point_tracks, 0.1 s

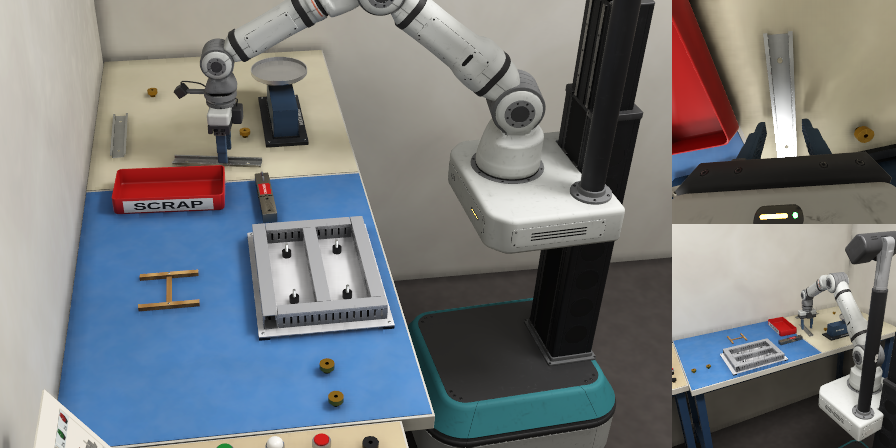R -249 -164 2116, 0 82 57, 4 -57 82, 51. Base. Camera 1959, 0 -82 -57
0: (220.1, 102.0, 2.047)
1: (221.5, 158.1, 2.087)
2: (225.8, 142.0, 2.145)
base: (0.000, 0.000, 0.000)

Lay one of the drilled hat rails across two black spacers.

0: (217.8, 103.0, 2.049)
1: (219.0, 158.9, 2.088)
2: (223.7, 142.9, 2.146)
